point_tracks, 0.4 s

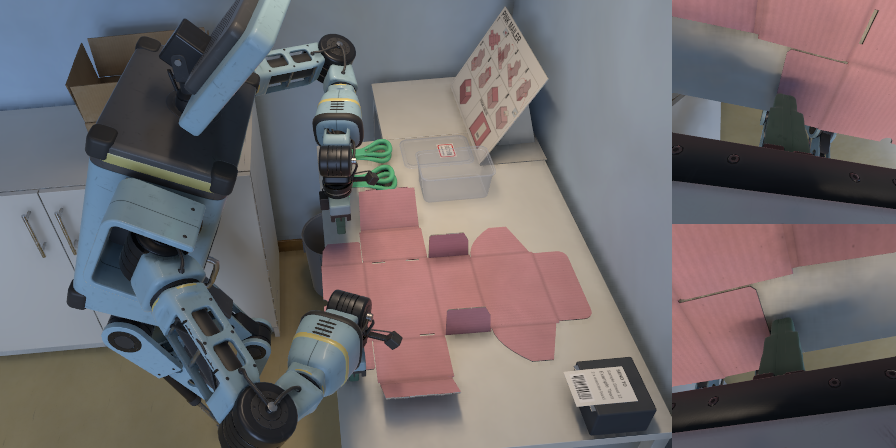R 37 311 1359, 6 72 69, 7 69 -72, 0. L 13 11 1609, 6 73 68, 7 68 -73, 0. Base. Camera 1172, -5 -73 -69
0: (350.0, 338.8, 1.276)
1: (352.4, 369.3, 1.367)
2: (353.2, 377.5, 1.352)
10: (337.2, 189.9, 1.527)
11: (340.6, 230.1, 1.601)
12: (339.9, 224.5, 1.616)
base: (0.000, 0.000, 0.000)

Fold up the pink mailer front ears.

0: (349.9, 340.2, 1.279)
1: (352.0, 370.4, 1.369)
2: (352.9, 378.8, 1.355)
10: (338.5, 210.3, 1.555)
11: (341.7, 248.9, 1.630)
12: (341.0, 243.2, 1.644)
